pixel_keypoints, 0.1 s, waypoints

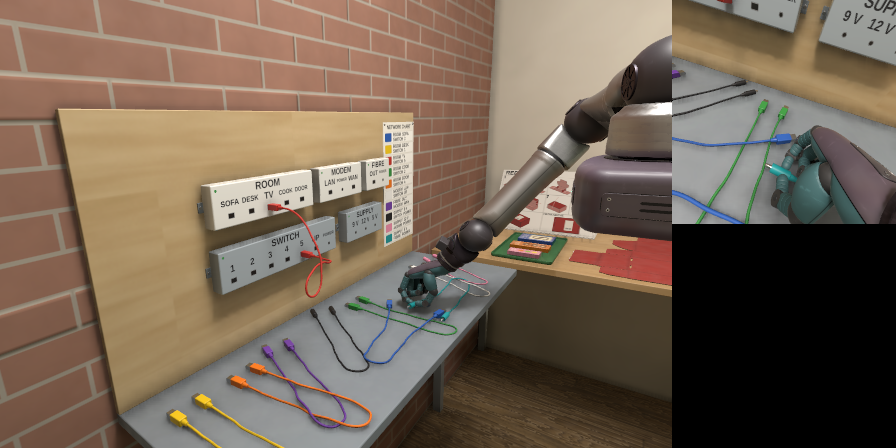R 195 211 987, -22 97 -4, -72 -14 68, 1, tips 18 34 106, 18 56 108, 6 45 63, -10 41 57, -22 41 51. Base. Camera 1278, -4 -97 -24

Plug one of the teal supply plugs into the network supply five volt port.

R597499521589568524585567518t501513493i503488492m500501500r500502499l501498501 B500500500
